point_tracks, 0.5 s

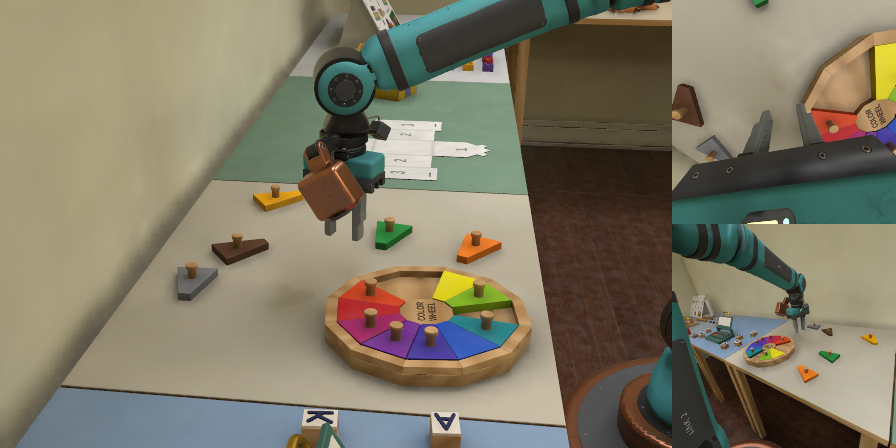R 12 7 1312, 1 92 40, 89 18 -42, 34. Camera 632, 0 -91 -41
0: (342.8, 151.3, 1.264)
1: (326.8, 224.5, 1.324)
2: (359.5, 231.0, 1.301)

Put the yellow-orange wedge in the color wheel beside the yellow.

0: (305.1, 120.2, 1.402)
1: (291.6, 187.6, 1.462)
2: (320.7, 193.0, 1.440)
